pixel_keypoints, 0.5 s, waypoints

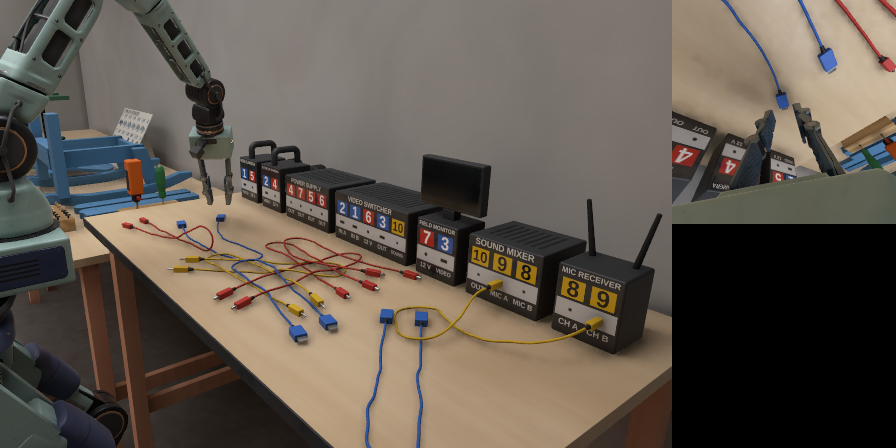R -301 -73 1384, -2 82 58, -100 1 -4, 34. Base. Camera 415, 0 -95 -30

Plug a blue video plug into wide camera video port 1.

R378418511394478510373478510
